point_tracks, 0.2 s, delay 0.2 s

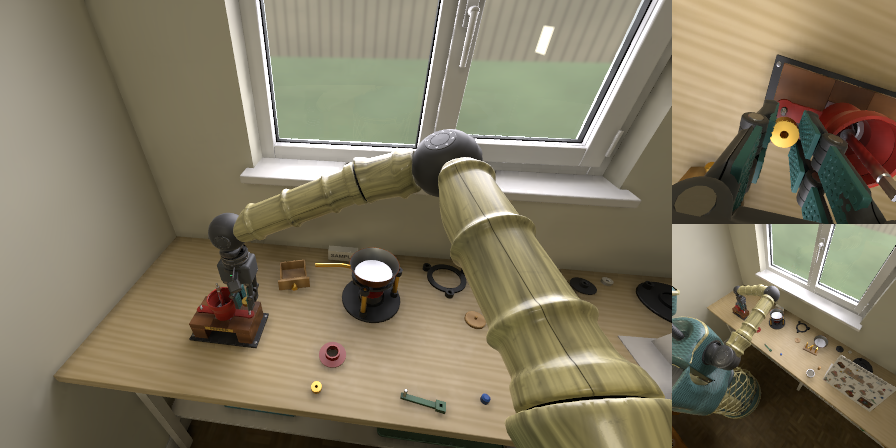R -245 203 830, 0 80 60, -99 -7 10, 22. Base. Camera 786, 0 -81 -59
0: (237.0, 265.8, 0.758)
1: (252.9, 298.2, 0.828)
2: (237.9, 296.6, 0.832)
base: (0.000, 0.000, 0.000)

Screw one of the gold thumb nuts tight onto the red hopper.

0: (237.5, 268.3, 0.758)
1: (252.3, 300.4, 0.828)
2: (239.4, 299.1, 0.831)
